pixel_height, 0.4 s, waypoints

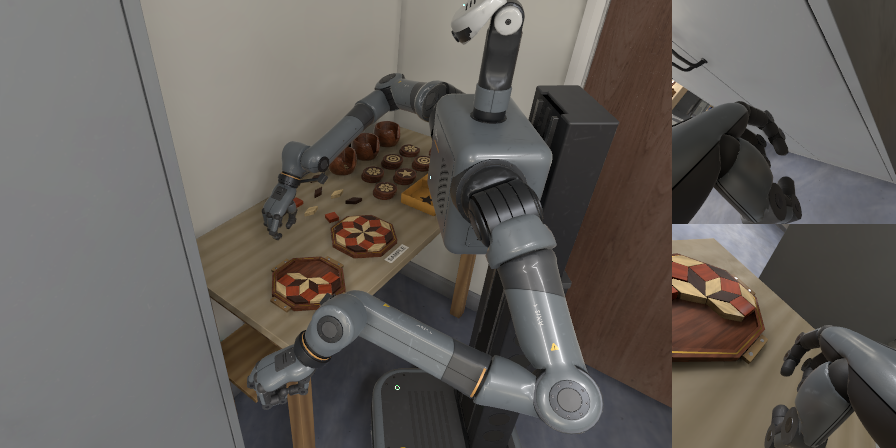R -158 815 1066, 0 100 0, -58 0 -81, 19, tips 17 22 108, 26 71 109, 6 44 75, -13 40 66. L -107 763 510, 0 100 -1, 99 1 16, 13, tips 17 -26 108, 26 -67 109, 6 -44 74, -13 -40 67. Base. Camera 868, -1 59 80, 100 1 0

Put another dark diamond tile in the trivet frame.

R272204042500470499500t500500500i500500500m500500500r500500500 L280394106500500500501t500500500i500500500m500500500r500500500 B500500500
